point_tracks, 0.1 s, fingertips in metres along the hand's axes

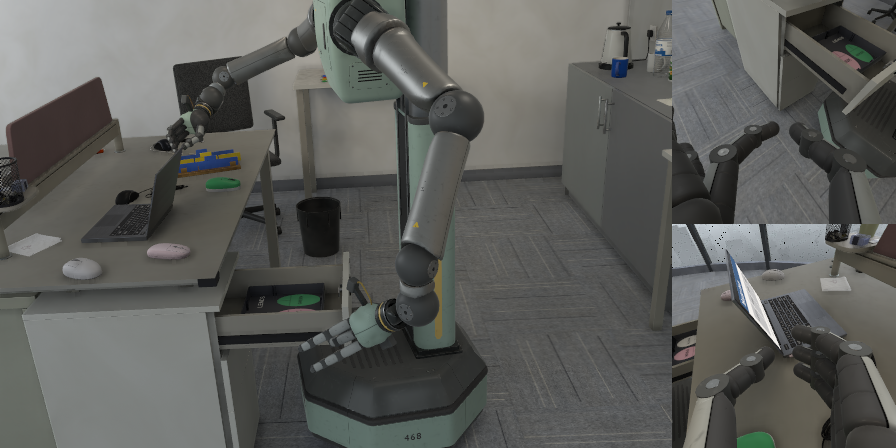R -473 -240 2114, -30 72 -63, -93 -8 36, 18, tips 0 -19 145, 23 17 146, 0 17 146, -23 17 146. L 9 227 1406, -58 36 73, 66 -32 68, 9, tips 0 15 145, 23 -102 129, 0 -12 147, -23 -99 132. Base. Camera 912, -6 -92 -38
0: (196.0, 119.3, 2.190)
1: (184.5, 144.1, 2.107)
2: (173.8, 143.7, 2.121)
3 thumb: (0.000, -0.019, 0.145)
4 index: (0.023, 0.017, 0.146)
5 middle: (0.000, 0.017, 0.146)
6 ring: (-0.023, 0.017, 0.146)
10: (376.6, 320.4, 1.319)
11: (344.1, 332.6, 1.416)
12: (334.6, 338.9, 1.396)
13 thumb: (0.000, 0.015, 0.145)
14 index: (0.023, -0.102, 0.129)
15 middle: (0.000, -0.012, 0.147)
16 ring: (-0.023, -0.099, 0.132)
base: (0.000, 0.000, 0.000)

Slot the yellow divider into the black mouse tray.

0: (192.9, 116.6, 2.210)
1: (178.4, 143.9, 2.140)
2: (169.1, 143.1, 2.158)
10: (376.6, 320.4, 1.319)
11: (344.1, 332.6, 1.416)
12: (334.4, 338.9, 1.396)
15 middle: (0.000, -0.013, 0.147)
16 ring: (-0.023, -0.102, 0.129)
